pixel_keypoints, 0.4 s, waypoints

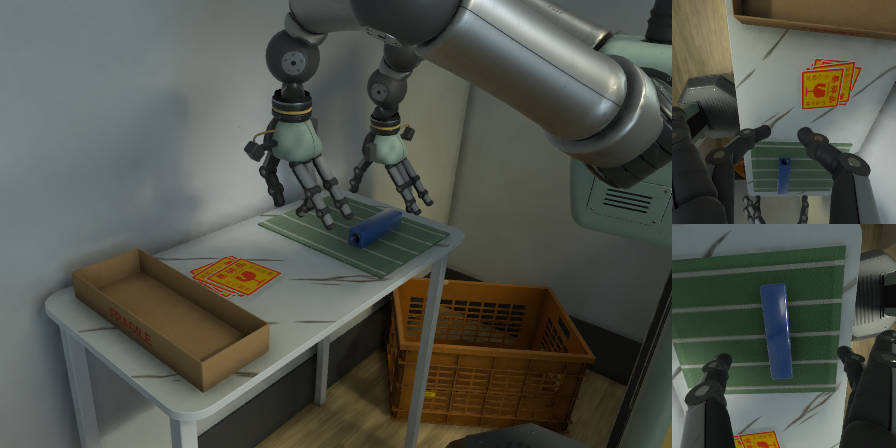R 97 -60 1137, 0 86 52, 79 32 -53, 124, tips 0 -72 146, 23 101 131, 0 70 147, -23 100 132. L -75 -35 873, -6 86 50, -77 -36 53, 30, tips 0 25 145, 23 -103 129, 0 -23 147, -23 -101 130. Base. Camera 516, 6 -91 -41

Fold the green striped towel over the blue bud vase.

R563380507534445499580471513t500513500i500502498m500485499r500502497 L482384539465473537489492535t500500500i500499500m500500500r500498499 B500500500
